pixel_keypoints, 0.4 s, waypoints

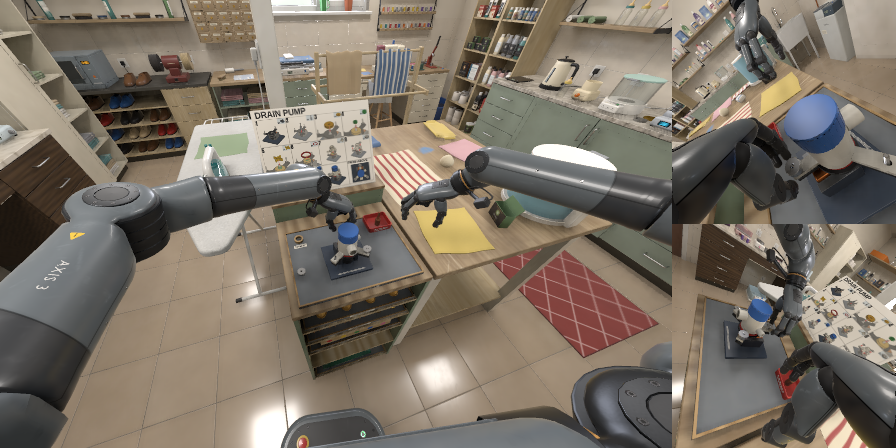R 248 -16 655, -1 70 72, -89 -33 31, 70, tips 16 3 124, 27 90 125, 6 90 125, -13 40 67. L 15 8 723, 0 70 72, -95 22 -22, 28, tips 16 -26 123, 26 -70 124, 6 -70 125, -13 -40 67. Base. Head -6 46. Camera 621, 0 -70 -71

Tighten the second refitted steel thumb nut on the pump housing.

R597440502598497504570484499t500500500i500500500m500500500r500500500 L506463488498512478512500499t500502500i500500500m500500499r500499500 B500500500 E499500
